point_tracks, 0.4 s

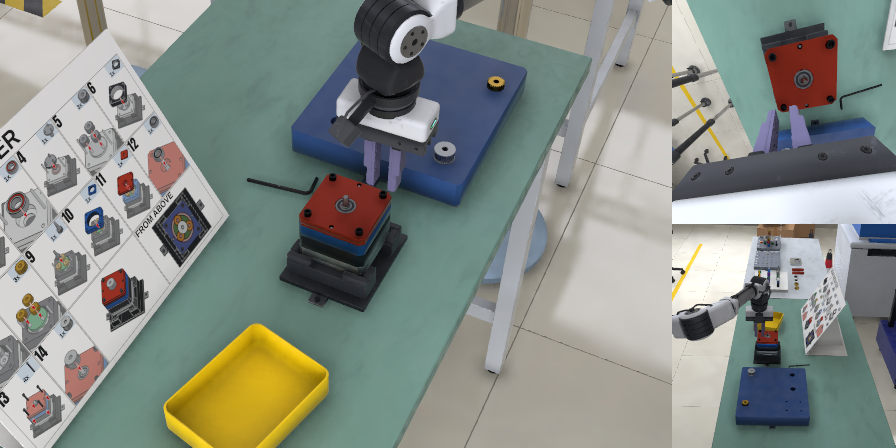R 59 -59 1265, -1 68 73, -91 -31 27, 17. Camera 1024, 1 -68 -73
0: (387.3, 99.8, 1.177)
1: (396.8, 179.6, 1.260)
2: (368.9, 170.8, 1.270)

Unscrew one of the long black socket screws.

0: (386.7, 112.7, 1.192)
1: (396.0, 190.9, 1.275)
2: (368.3, 182.3, 1.285)
